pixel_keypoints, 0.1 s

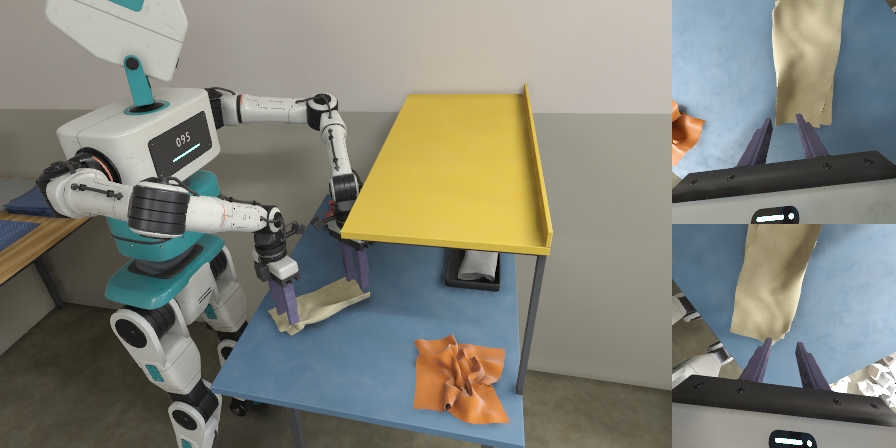R -117 216 1155, 15 88 46, 60 29 -75, 45. L 55 144 1245, 13 89 44, -60 -28 75, 44. Base. Camera 841, -9 -85 -52

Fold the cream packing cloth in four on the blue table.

R444566495446619496463634500 L506512509504566505520577513 B500500500
